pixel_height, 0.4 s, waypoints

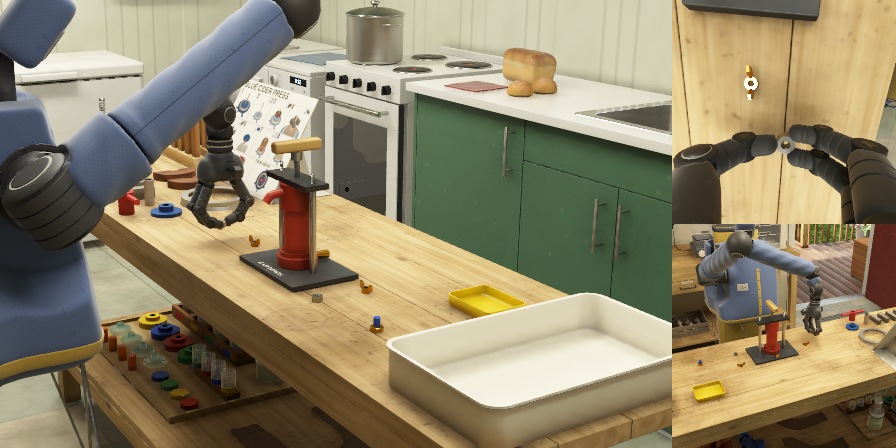R -262 703 2356, 0 100 -1, -85 -1 -53, 11, tips 0 -19 158, 15 14 160, -15 15 160. Camera 742, 0 28 96, 100 0 0

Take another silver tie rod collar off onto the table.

R221240002501501500489t500503498i500498499m500499500
